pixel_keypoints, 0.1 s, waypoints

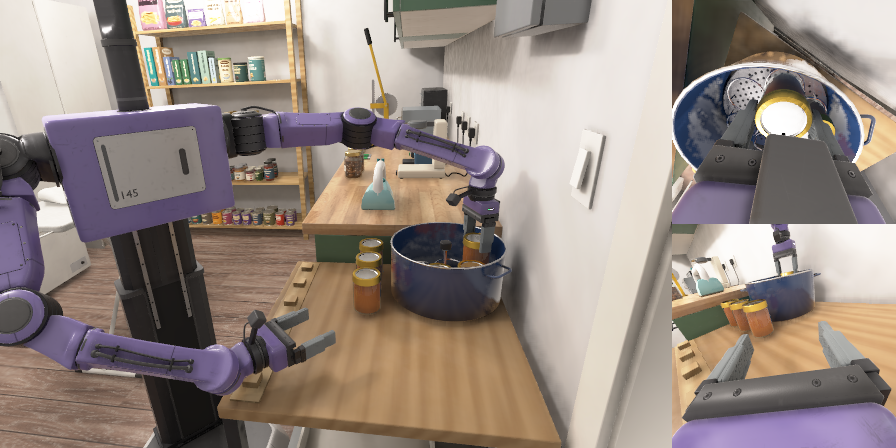R -43 215 821, 81 -24 53, 58 28 -77, 92. L 374 47 1038, 4 93 37, 20 35 -92, 72. Base. Camera 586, -5 -93 -36

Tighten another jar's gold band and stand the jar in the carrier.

R426686500464633500493670500 L641478511645550515630531506 B500500500
